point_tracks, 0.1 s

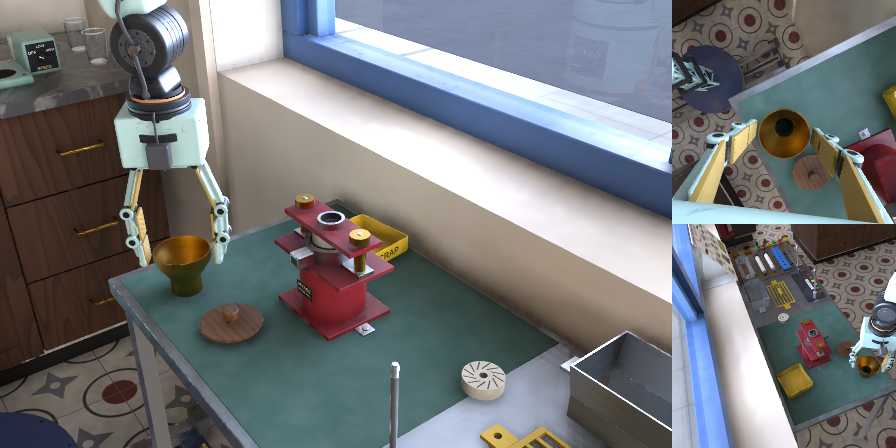R -248 41 1158, 2 87 49, 100 -4 2, 106. Base. Camera 677, -2 -87 -49
0: (170.3, 181.4, 1.098)
1: (141.0, 249.9, 1.156)
2: (219.5, 247.0, 1.159)
base: (0.000, 0.000, 0.000)

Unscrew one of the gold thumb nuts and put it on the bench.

0: (170.4, 162.2, 1.083)
1: (141.6, 230.9, 1.146)
2: (219.9, 231.4, 1.139)
